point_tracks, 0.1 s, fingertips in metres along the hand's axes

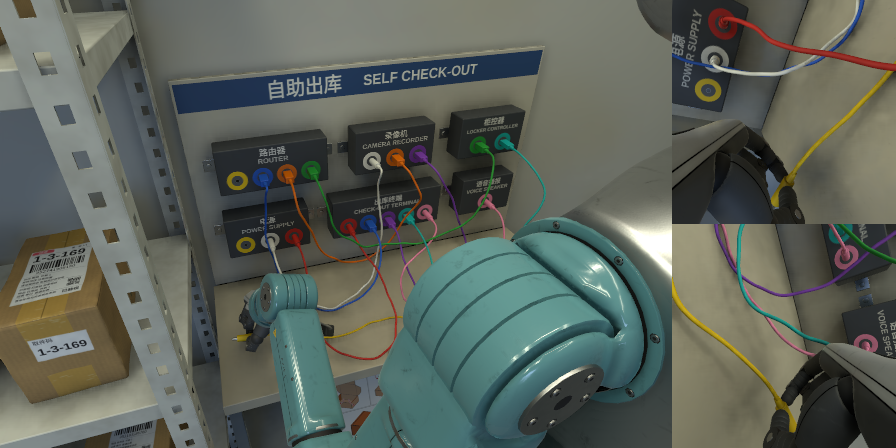R 418 110 894, 41 60 69, -55 -43 71, 1, tips 18 36 106, 18 58 107, 7 45 63. L -164 212 769, -42 82 40, 26 52 -81, 1, tips 17 -35 106, 19 -57 108, 7 -45 63. Base. Camera 625, -2 -84 -54
0: (526.7, 242.3, 0.812)
1: (536.4, 277.3, 0.887)
2: (527.6, 272.1, 0.902)
3 thumb: (0.018, 0.036, 0.106)
4 index: (0.018, 0.058, 0.107)
5 middle: (0.007, 0.045, 0.063)
10: (268.8, 289.4, 0.722)
11: (245.8, 343.3, 0.761)
12: (244.9, 334.8, 0.777)
13 thumb: (0.017, -0.035, 0.106)
14 index: (0.019, -0.057, 0.108)
15 middle: (0.007, -0.045, 0.063)
base: (0.000, 0.000, 0.000)

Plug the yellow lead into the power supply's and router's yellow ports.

0: (537.6, 245.0, 0.766)
1: (545.7, 280.3, 0.844)
2: (535.9, 275.5, 0.858)
3 thumb: (0.018, 0.039, 0.104)
4 index: (0.019, 0.054, 0.105)
10: (277.9, 285.0, 0.690)
11: (253.0, 340.2, 0.732)
12: (252.7, 331.7, 0.748)
13 thumb: (0.018, -0.040, 0.104)
14 index: (0.019, -0.053, 0.106)
